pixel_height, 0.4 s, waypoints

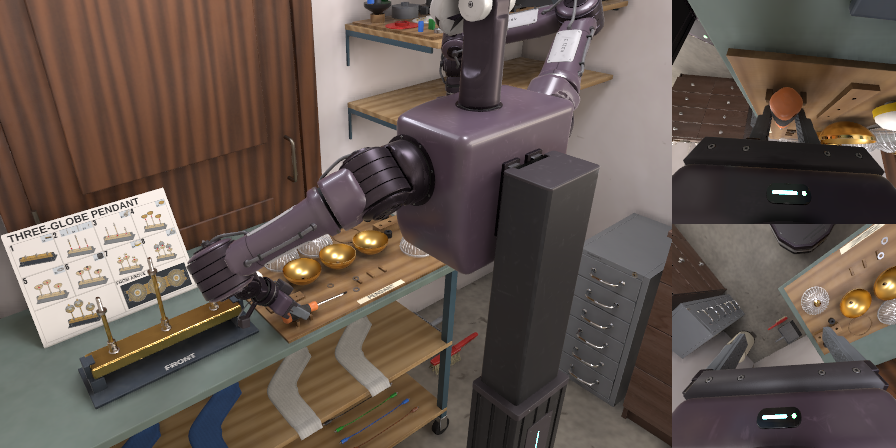R 319 569 1465, 7 100 -4, -99 6 -13, 110. L -131 898 1140, 55 74 39, -58 0 81, 33. Base. Camera 933, -2 49 87, 100 4 0

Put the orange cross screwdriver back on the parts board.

R458138365500500500500 L299312027500500500467 B500500500
